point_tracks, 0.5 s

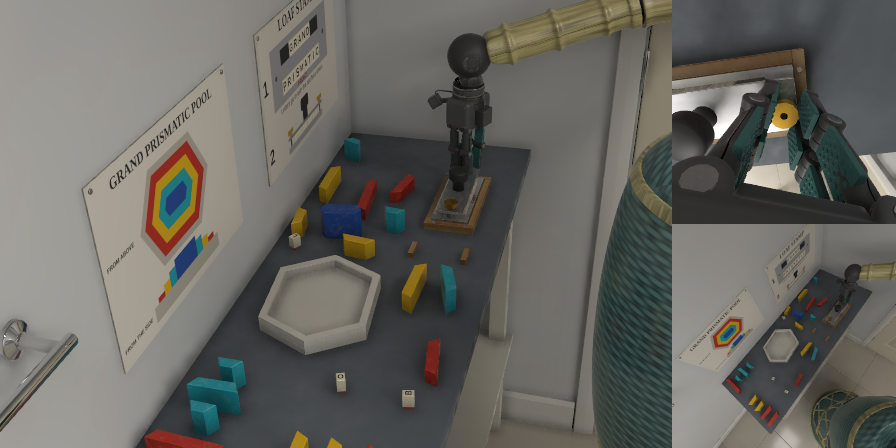R 273 -133 1858, 5 85 53, 67 -42 61, 20. Base. Camera 1791, -5 -85 -52
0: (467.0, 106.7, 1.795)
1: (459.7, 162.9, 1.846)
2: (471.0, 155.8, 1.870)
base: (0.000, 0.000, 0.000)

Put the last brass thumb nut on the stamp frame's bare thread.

0: (467.6, 108.2, 1.795)
1: (461.5, 163.8, 1.848)
2: (470.6, 158.0, 1.867)
base: (0.000, 0.000, -0.001)
